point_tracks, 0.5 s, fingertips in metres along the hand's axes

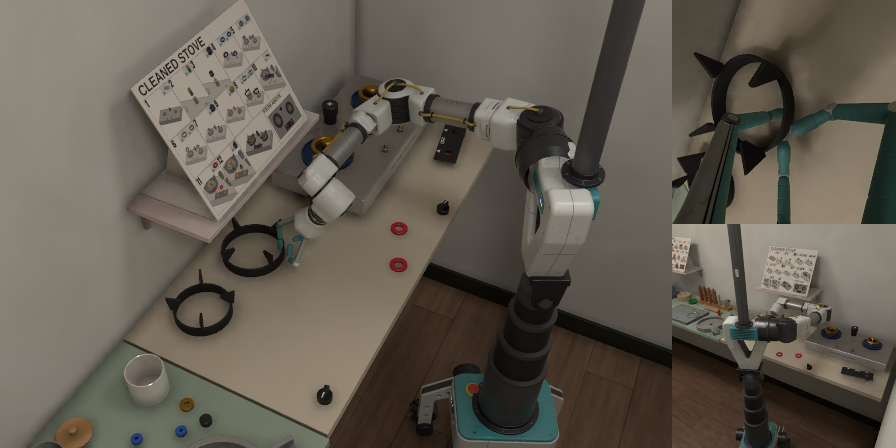R -143 64 1937, -48 42 77, 75 66 11, 10, tips 0 -3 201, 14 8 146, -14 8 146. Base. Camera 1434, 0 -71 -70
0: (301.7, 228.4, 1.845)
1: (277.3, 243.4, 1.935)
2: (285.8, 250.6, 1.939)
3 thumb: (0.000, -0.003, 0.201)
4 index: (0.014, 0.008, 0.146)
5 middle: (-0.014, 0.008, 0.146)
base: (0.000, 0.000, 0.000)

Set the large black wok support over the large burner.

0: (333.7, 228.6, 1.843)
1: (307.9, 243.6, 1.934)
2: (316.4, 250.9, 1.937)
3 thumb: (0.000, 0.003, 0.199)
4 index: (0.014, 0.008, 0.145)
5 middle: (-0.014, 0.008, 0.145)
